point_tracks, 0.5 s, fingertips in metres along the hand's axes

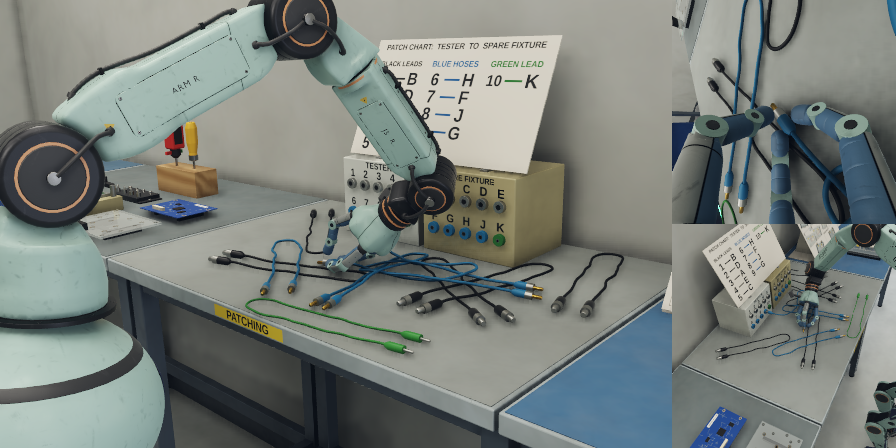R 0 63 1301, -62 50 61, 54 83 -14, 19, tips 0 -19 147, 17 7 146, -15 4 145. Base. Camera 415, -4 -96 -26
0: (378.1, 224.5, 1.228)
1: (329.0, 248.4, 1.304)
2: (340.6, 266.7, 1.298)
3 thumb: (0.000, -0.019, 0.147)
4 index: (0.017, 0.007, 0.146)
5 middle: (-0.015, 0.004, 0.145)
base: (0.000, 0.000, 0.000)

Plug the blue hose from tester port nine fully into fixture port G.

0: (370.8, 219.3, 1.235)
1: (321.5, 242.1, 1.311)
2: (334.7, 262.8, 1.305)
4 index: (0.017, 0.010, 0.147)
5 middle: (-0.018, 0.011, 0.147)
